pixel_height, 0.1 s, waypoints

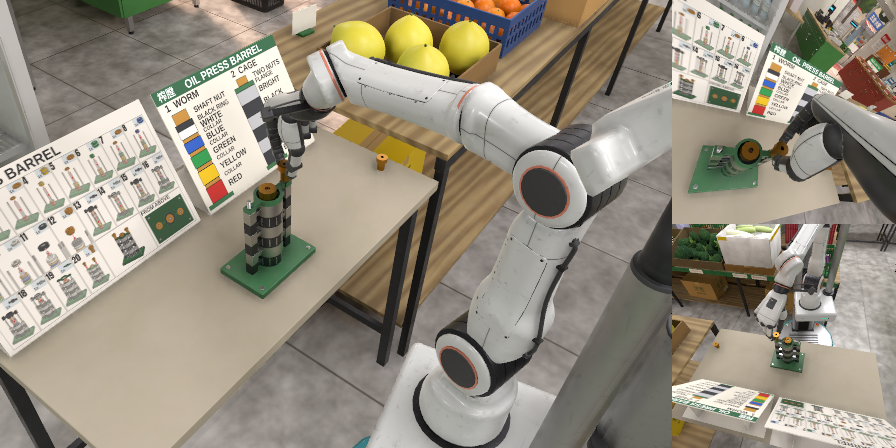R -58 723 969, -1 100 -1, -49 0 87, 10, tips 20 44 176, 22 87 178, 10 64 89, -14 61 80, -31 59 72. Base. Camera 959, 4 67 74, 100 -6 0

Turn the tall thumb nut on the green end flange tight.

R284162237500528499490t507528491i504475491m500499501r500500500l501500500 B500500500
